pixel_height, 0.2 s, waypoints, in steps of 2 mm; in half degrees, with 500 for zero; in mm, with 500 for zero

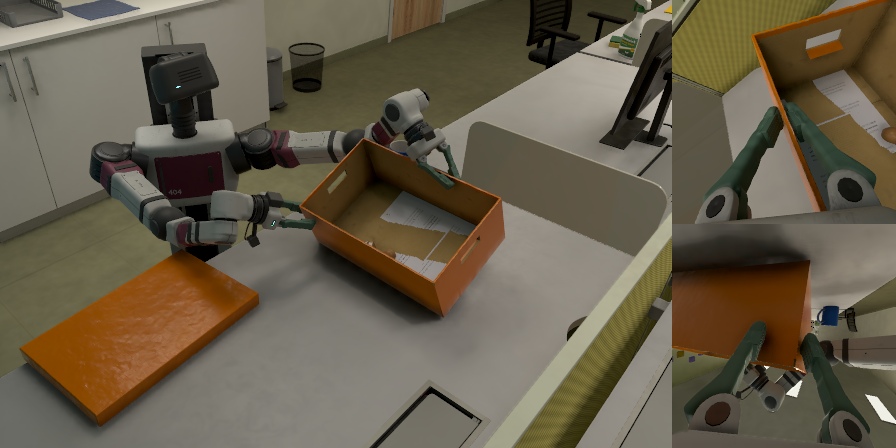R -62 811 1181, 81 41 43, -39 -17 90, 45. L 282 702 1172, 57 62 -54, -80 27 -54, 4. Camera 1683, 1 58 82, 100 -2 0

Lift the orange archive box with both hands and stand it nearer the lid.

R305210443497501502499 L448178493497502504497
